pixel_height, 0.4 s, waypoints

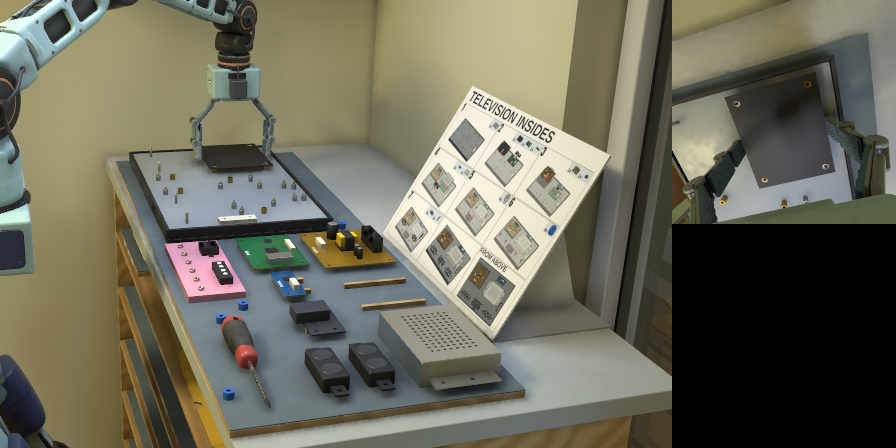R -183 597 1972, 0 100 0, 95 0 32, 126. Base. Camera 644, 1 35 94, 100 -4 0

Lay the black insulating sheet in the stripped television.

R232159037500500500492 B500500500
